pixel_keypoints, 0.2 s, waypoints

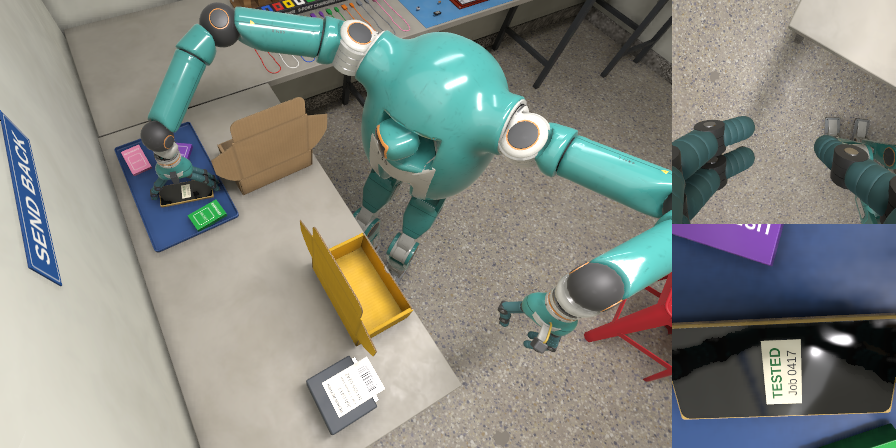R -434 -95 1104, -6 48 88, 96 -22 18, 126, tips 0 -87 138, 12 86 139, -12 86 139. L 372 216 776, -8 52 85, -80 -54 25, 40, tips 0 29 145, 12 -28 147, -12 -28 146. Base. Camera 956, 5 -48 -88

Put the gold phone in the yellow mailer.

R338414504t500500500i500500500m500500500 L713628500t500500500i500500500m500500500 B500500500
